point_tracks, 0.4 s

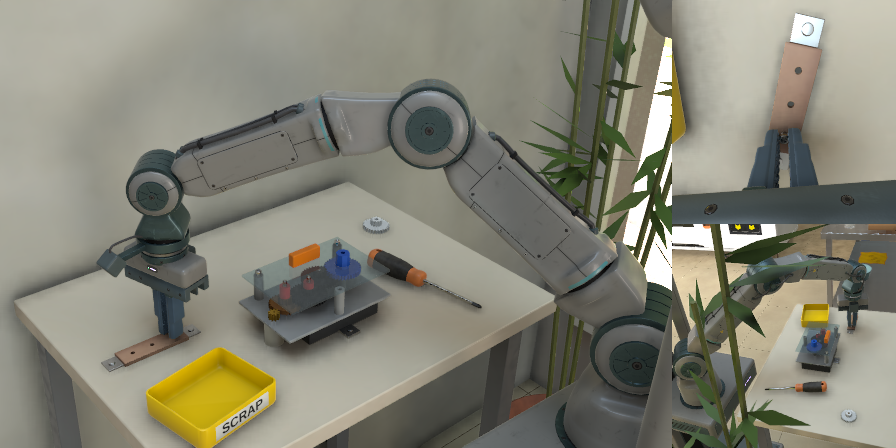R -231 143 1251, -2 87 49, -83 -28 48, 8. Camera 1617, 2 -87 -49
0: (163.3, 251.5, 1.193)
1: (177.2, 328.6, 1.245)
2: (162.3, 321.8, 1.258)

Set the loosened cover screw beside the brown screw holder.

0: (162.9, 251.5, 1.192)
1: (180.9, 330.4, 1.241)
2: (158.0, 320.1, 1.261)
